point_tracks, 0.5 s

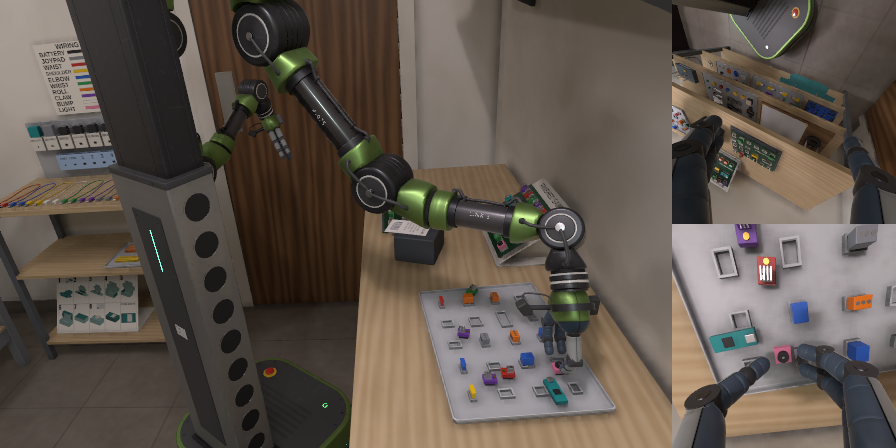R 406 240 863, 10 87 49, 5 -49 87, 30, tips 0 -24 145, 12 22 146, -12 23 146. L -169 -239 1633, 45 89 9, -2 -9 100, 126, tips 0 75 145, 12 -74 147, -12 -74 147. Base. Camera 679, -10 -89 -44
0: (568.4, 303.8, 0.804)
1: (564.4, 366.1, 0.841)
2: (554.6, 345.9, 0.884)
3: (0.000, -0.024, 0.145)
4: (0.012, 0.022, 0.146)
5: (-0.012, 0.023, 0.146)
10: (269.5, 121.6, 1.622)
11: (287.4, 154.4, 1.706)
12: (283.8, 152.2, 1.560)
13: (0.000, 0.075, 0.145)
14: (0.012, -0.074, 0.147)
15: (-0.012, -0.074, 0.147)
base: (0.000, 0.000, 0.000)

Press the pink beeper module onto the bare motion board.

0: (566.9, 311.9, 0.812)
1: (562.9, 373.0, 0.849)
2: (553.6, 353.3, 0.891)
3: (0.000, -0.023, 0.146)
4: (0.012, 0.022, 0.147)
5: (-0.012, 0.022, 0.147)
10: (269.6, 121.6, 1.622)
11: (287.4, 154.5, 1.706)
12: (283.9, 152.2, 1.560)
